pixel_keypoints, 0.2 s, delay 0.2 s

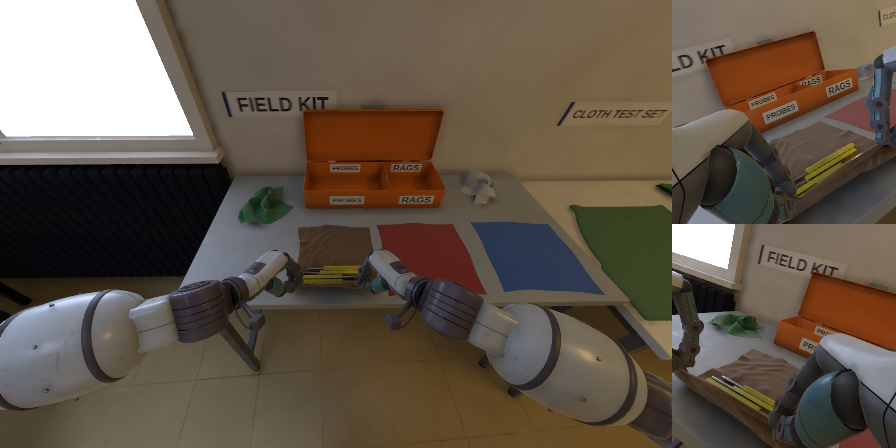R 73 153 636, -37 48 79, -22 -87 43, 0, tips 19 52 154, 31 60 154, 5 64 156. L -109 155 634, 37 49 79, -21 87 -44, 0, tips 21 -52 152, 30 -68 155, 6 -64 153. Base. Head 0 45. Camera 1449, 0 -71 -71

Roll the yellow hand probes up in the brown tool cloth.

R549539535528582506525568518t504520493i498489495m502492496 L433541534457585505460571517t502487495i499512495m500501500
